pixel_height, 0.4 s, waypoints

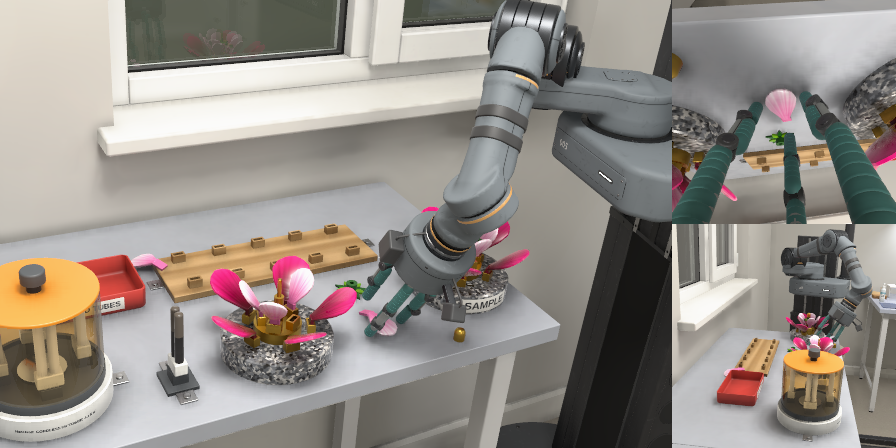R 122 719 1078, -31 86 40, -42 25 -87, 56. Base. Camera 746, 3 47 88, 100 -7 0

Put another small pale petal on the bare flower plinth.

R380312025500500500476
